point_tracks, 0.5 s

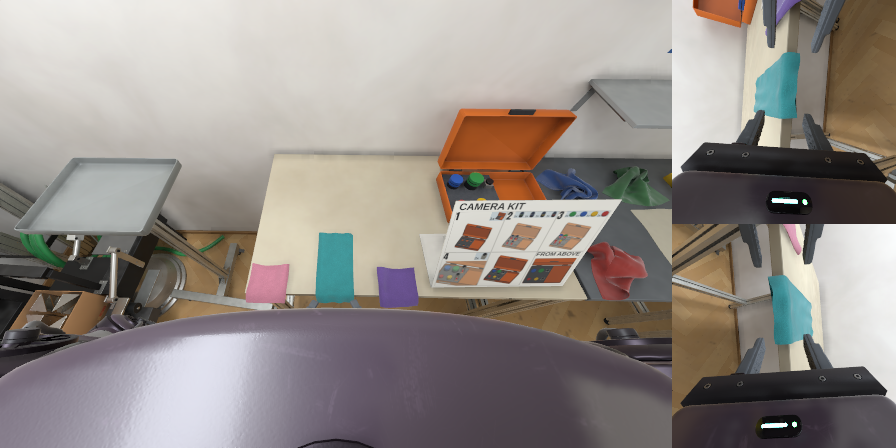R 55 260 677, -40 -57 72, 1 -79 -61, 55. L -65 258 665, 42 -52 75, -2 82 58, 55. Base. Head 0 60. Camera 727, 0 -50 -87
0: (374.1, 348.0, 0.590)
1: (352.5, 316.1, 0.700)
2: (353.9, 302.3, 0.654)
10: (290.2, 348.4, 0.576)
11: (313.6, 317.6, 0.687)
12: (312.6, 302.7, 0.644)
base: (0.000, 0.000, 0.000)
head: (0.001, 1.051)

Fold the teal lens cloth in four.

0: (373.5, 347.3, 0.600)
1: (352.3, 315.4, 0.709)
2: (353.7, 302.2, 0.662)
10: (292.0, 347.1, 0.603)
11: (314.2, 315.9, 0.711)
12: (313.2, 302.7, 0.665)
